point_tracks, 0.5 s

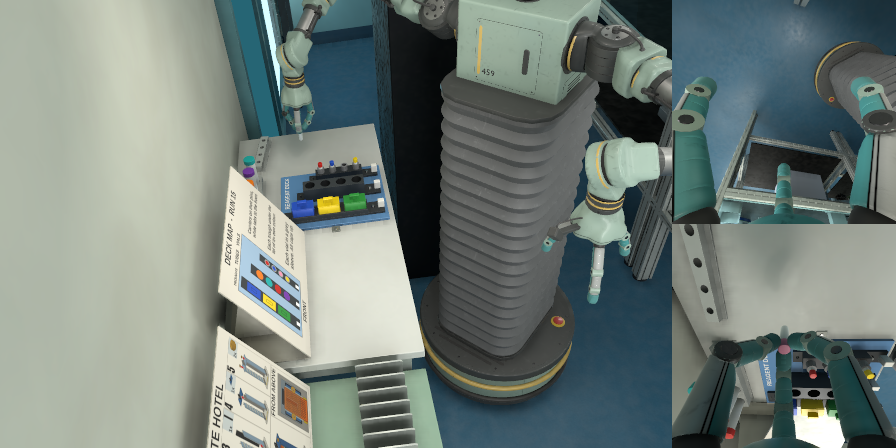R -112 -299 1824, 5 74 67, 88 29 -38, 9, tips 0 -13 146, 11 6 146, -10 5 147. L 479 75 1125, 11 73 67, -75 -38 54, 142, tips 0 82 147, 71 -41 147, -71 -41 147. Base. Camera 1136, -11 -73 -67
0: (294.9, 91.5, 1.744)
1: (294.6, 125.1, 1.830)
2: (302.6, 127.2, 1.819)
3: (0.000, -0.013, 0.146)
4: (0.011, 0.006, 0.146)
5: (-0.010, 0.005, 0.147)
10: (598.9, 215.7, 1.044)
11: (546.5, 245.1, 1.168)
12: (630.2, 280.8, 1.081)
13: (0.000, 0.082, 0.147)
14: (0.071, -0.041, 0.147)
15: (-0.071, -0.041, 0.147)
base: (0.000, 0.000, 0.000)

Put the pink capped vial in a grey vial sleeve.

0: (329.0, 103.2, 1.678)
1: (328.4, 138.3, 1.760)
2: (334.6, 139.5, 1.754)
3: (0.000, -0.008, 0.144)
4: (0.004, 0.003, 0.143)
5: (-0.003, 0.002, 0.143)
10: (599.1, 215.8, 1.043)
11: (546.7, 245.2, 1.168)
12: (630.5, 280.9, 1.081)
